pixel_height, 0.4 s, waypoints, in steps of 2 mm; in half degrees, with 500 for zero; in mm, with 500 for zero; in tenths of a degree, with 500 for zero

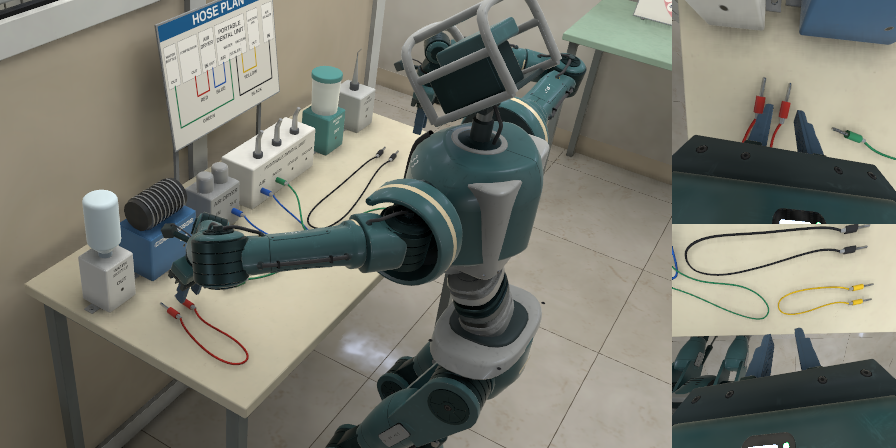R 285 951 1798, -5 100 2, 35 0 93, 31. L -218 1132 1326, -26 94 22, 65 0 76, 31. Base. Camera 1977, 5 57 82, 100 -8 0

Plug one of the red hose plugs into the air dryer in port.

R419125513 L187301407500501500500 B500500500
